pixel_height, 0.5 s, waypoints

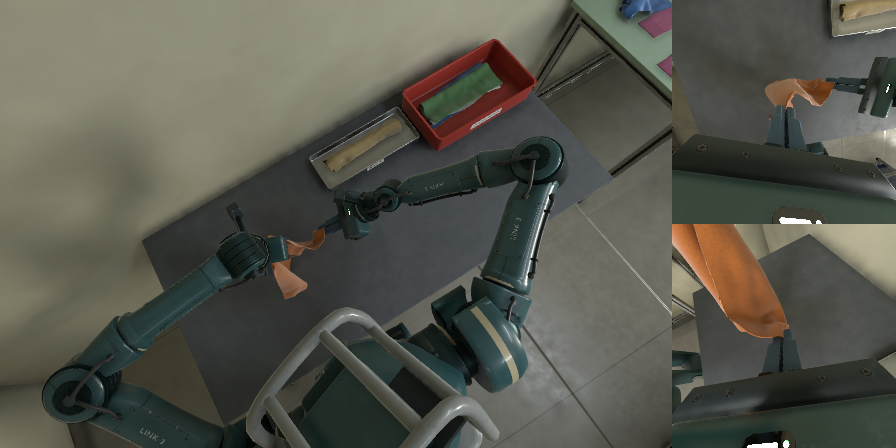R -113 957 287, -77 61 -18, -23 0 97, 2. L -215 810 199, -4 96 27, 99 0 16, 2. Base. Camera 1133, -8 95 30, 100 9 0

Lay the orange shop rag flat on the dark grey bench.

R342230239511478468498 L268275299497566499498 B500500500
